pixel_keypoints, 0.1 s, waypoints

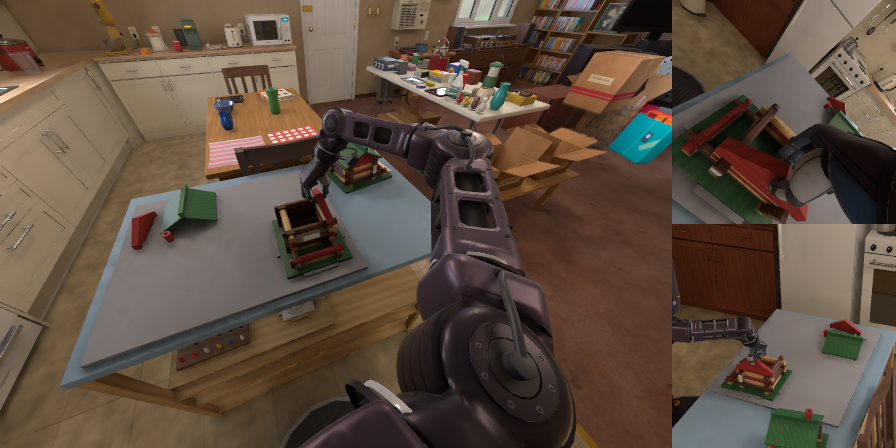R -47 -74 625, 17 60 78, -92 38 -10, 13, tips 12 26 104, 20 51 105, 5 52 105, -8 36 47, -18 35 43. Base. Head -42 45. Camera 1360, 0 -70 -71

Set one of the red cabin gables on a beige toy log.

R471407501485458499479461501t502511497i499494498m500494497r500500500l500500500 B500500500 E499500
